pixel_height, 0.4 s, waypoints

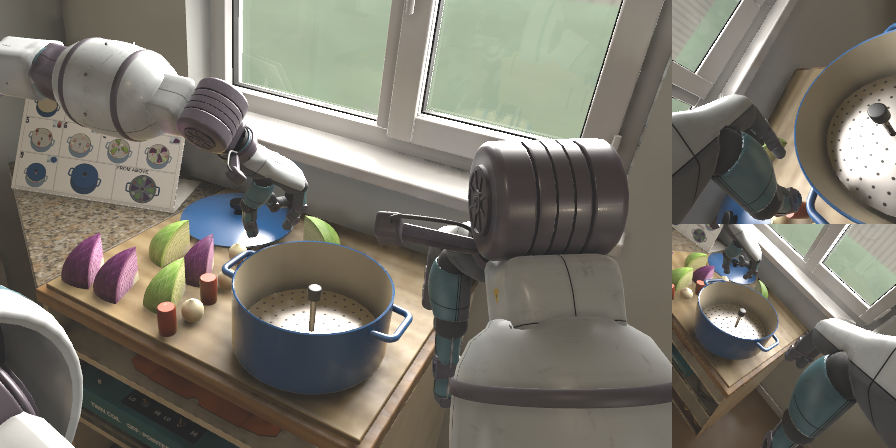R 143 377 462, 0 100 1, 11 -1 99, 119, tips 21 -14 152, 30 130 154, 6 130 154. L -73 493 884, -12 97 20, -86 0 -51, 29, tips 21 -24 154, 22 -92 155, 9 -55 92. Base. Camera 672, 4 48 88, 100 -9 0

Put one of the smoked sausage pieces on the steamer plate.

R441337295500500500500t500500500i500500500m500500500 L250237114512529505501t500500500i500500500m500500500 B500500500
